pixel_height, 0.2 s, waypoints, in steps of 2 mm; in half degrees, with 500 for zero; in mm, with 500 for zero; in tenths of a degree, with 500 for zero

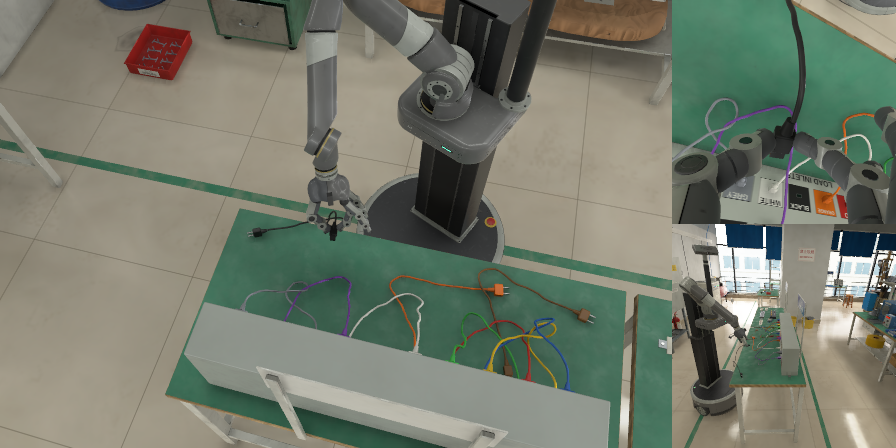R -83 1514 846, 5 93 -36, 99 0 12, 15, tips 0 -20 175, 30 94 177, 0 19 177, -30 94 177. Base. Camera 2471, -4 87 49, 100 5 0

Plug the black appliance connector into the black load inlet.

R349227482500494499485t500520491i500494502m500469485r500495502 B500500500
